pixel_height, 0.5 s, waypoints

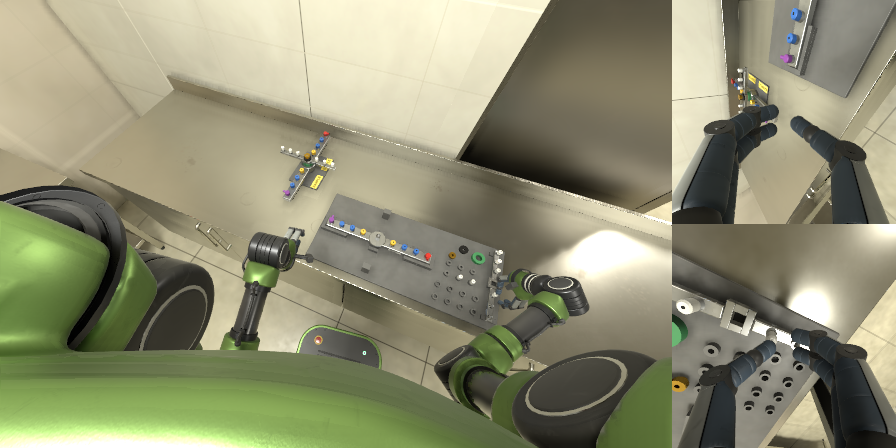R 568 858 181, 1 99 -10, 15 -10 -98, 17, tips 0 -18 145, 12 16 146, -12 17 147. L -125 729 340, 19 64 74, -16 77 -62, 13, tips 0 16 145, 12 -14 146, -12 -14 146. Base. Camera 941, 0 88 48, 100 0 0

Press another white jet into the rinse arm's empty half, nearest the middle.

R498298062500500500501t500500500i500500500m500500500 L297237212500500500501t500500500i500500500m500500500 B500500500
